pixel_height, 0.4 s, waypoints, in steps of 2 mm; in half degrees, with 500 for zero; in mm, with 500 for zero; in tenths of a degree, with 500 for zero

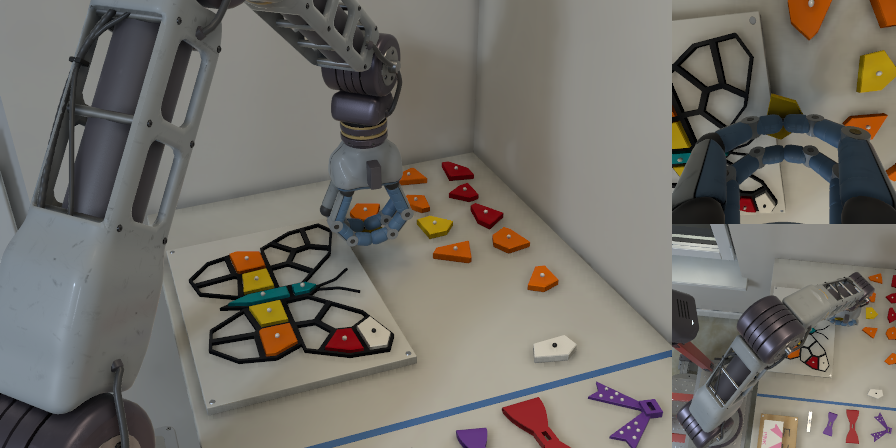R 13 621 972, 0 100 0, 97 0 24, 0, tips 18 -8 130, 18 8 130, -18 6 130, -18 -6 130. Base. Camera 1468, -3 52 85, 100 5 0

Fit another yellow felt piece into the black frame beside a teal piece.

R322281423500467500501t500503498i500496498m500496498r500505497
